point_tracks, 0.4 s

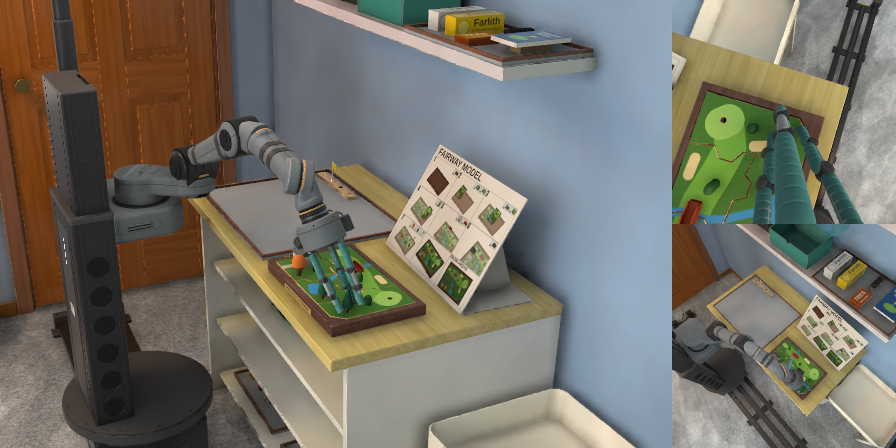R 31 171 1931, 38 92 8, -12 14 -98, 42. Base. Camera 975, 0 -92 -39
0: (328.4, 250.5, 1.921)
1: (350.6, 297.2, 1.962)
2: (347.7, 303.5, 1.901)
base: (0.000, 0.000, 0.000)

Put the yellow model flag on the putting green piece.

0: (328.5, 242.2, 1.914)
1: (350.7, 289.2, 1.954)
2: (347.8, 295.3, 1.893)
